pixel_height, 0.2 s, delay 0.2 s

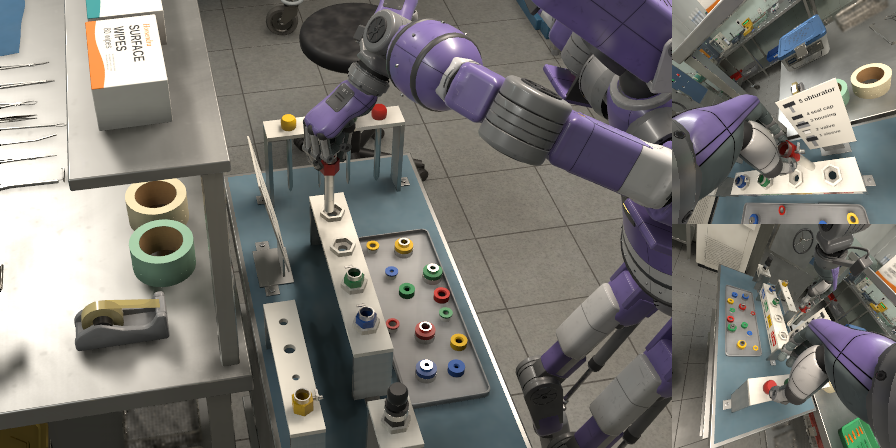R 112 995 1492, 0 100 1, -39 0 -92, 40, tips 15 19 125, 24 74 125, 6 74 125, -10 40 66. L -5 1012 1252, 0 100 0, 85 0 52, 13, tips 15 -26 124, 15 -64 126, 7 -44 67, -10 -41 60. Base. Camera 1268, 0 68 74, 100 -1 0

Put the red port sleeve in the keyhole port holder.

R396063274500500500499t500500500i500499500m500500500r500500500 L332160225500480500487t500492498i501508498m500500500r500500500
